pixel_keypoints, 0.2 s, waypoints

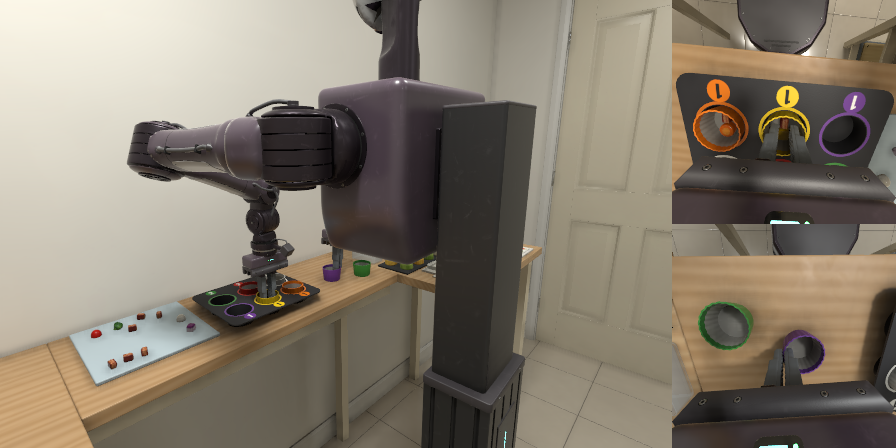R 5 132 1194, -3 98 17, -66 11 -74, 3. L -182 191 972, 2 97 23, -70 17 -69, 15. Base. Camera 442, -2 -97 -23

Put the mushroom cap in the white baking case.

R502505500502559497499560503 L426522490422592485437584495 B500500500
